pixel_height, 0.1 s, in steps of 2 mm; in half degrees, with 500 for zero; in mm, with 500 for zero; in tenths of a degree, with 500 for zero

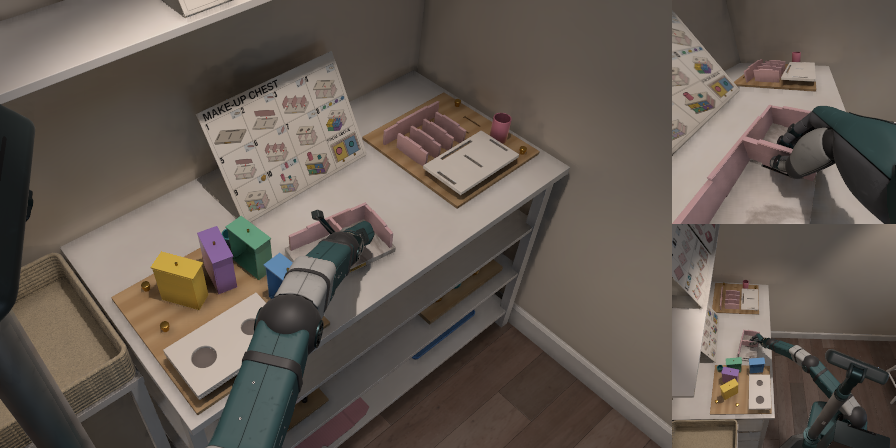R 20 1136 1030, -40 76 51, 84 8 53, 3, tips 15 38 124, 22 55 125, 5 57 125. Base. Camera 1980, 0 73 69, 100 0 0

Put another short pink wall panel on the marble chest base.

R342239418500500500497t501513496i499490496m500495498 B500500500
